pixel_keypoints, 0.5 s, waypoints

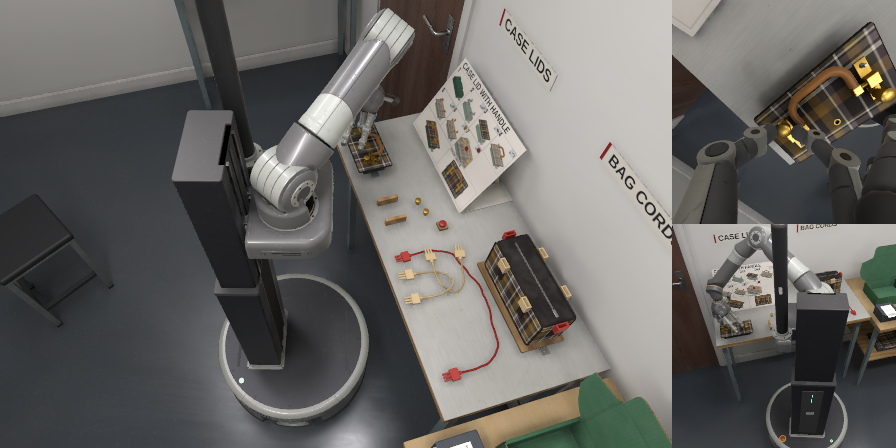R 111 -349 1735, 1 54 84, -46 75 -48, 18, tips 0 -22 176, 30 124 157, 0 20 178, -30 124 157. Base. Camera 2164, -1 -54 -84

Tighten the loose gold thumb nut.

R532311500532346497529352502t500507499i500495504m500489497r500495504 B500500501
